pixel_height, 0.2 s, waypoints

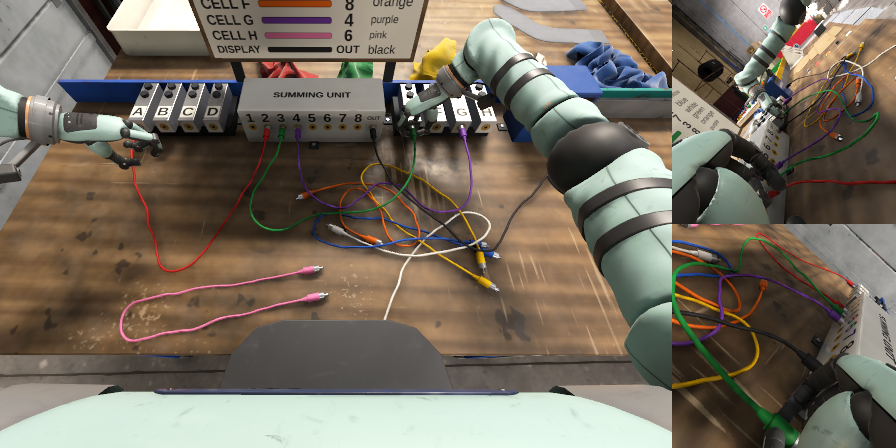R 173 485 472, 1 99 -12, -100 0 -2, 1, tips 16 29 91, 15 48 93, 6 37 53. L -319 386 321, 28 96 9, -91 30 -28, 14, tips 14 -21 91, 15 -58 92, 6 -37 62. Base. Head 0 57. Camera 529, 0 89 46, 100 0 0

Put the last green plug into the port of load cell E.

R411135043500500500499t500499500i500501500m500500500 L149159143500500500501t499500500i500500500m500500500 B500500500
